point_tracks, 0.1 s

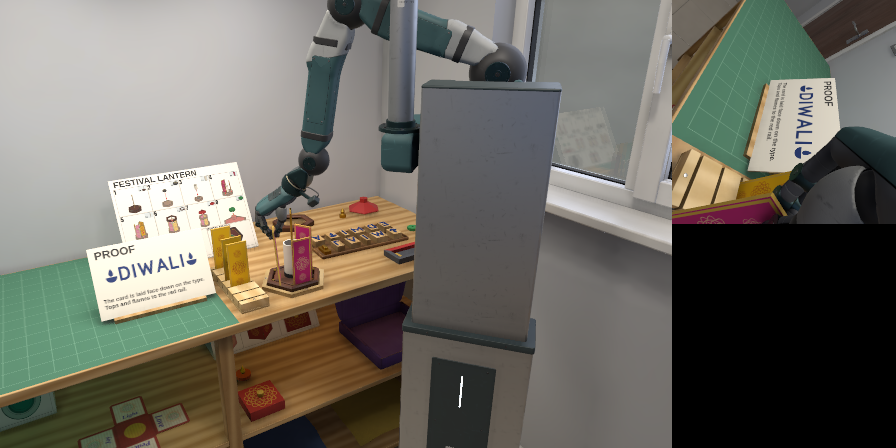R -164 24 1379, 1 78 62, -99 7 -8, 0, tips 15 40 125, 22 53 126, 4 55 125. Base. Camera 729, -1 -93 -37
0: (268.8, 194.7, 1.304)
1: (276.4, 231.8, 1.379)
2: (268.8, 232.3, 1.378)
3: (0.015, 0.040, 0.125)
4: (0.022, 0.053, 0.126)
5: (0.004, 0.055, 0.125)
base: (0.000, 0.000, 0.000)

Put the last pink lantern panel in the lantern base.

0: (266.0, 194.7, 1.352)
1: (272.6, 229.8, 1.431)
2: (265.2, 229.9, 1.430)
3: (0.018, 0.058, 0.119)
4: (0.020, 0.041, 0.121)
5: (0.004, 0.049, 0.122)
